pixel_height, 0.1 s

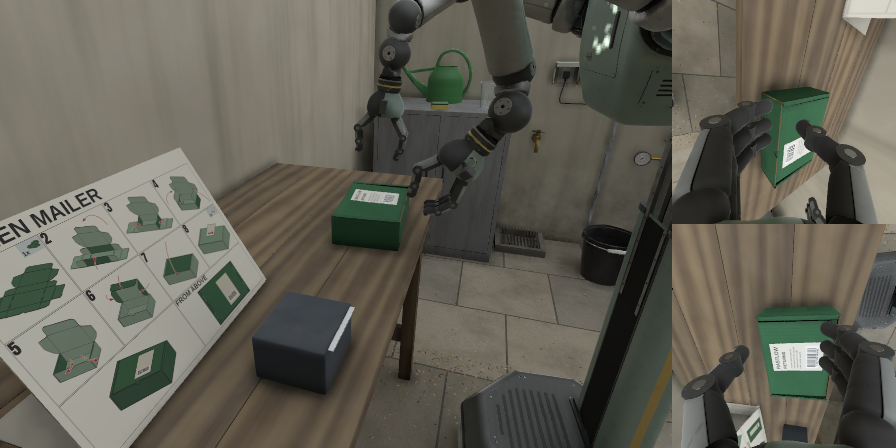R 107 287 1064, -13 99 2, 96 13 -24, 83, tips 0 -51 145, 23 49 147, 0 50 147, -23 50 147. L 179 327 816, -61 78 14, -76 -63 18, 27, tips 0 23 145, 23 -22 146, 0 -22 146, -23 -22 147. Base. Camera 460, -1 43 90, 100 1 0

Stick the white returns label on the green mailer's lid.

R377137194501500501499t500500500i500500500m500500500r500499500 L419195148497501485521t500512500i500488500m500488500r500488500 B500500500
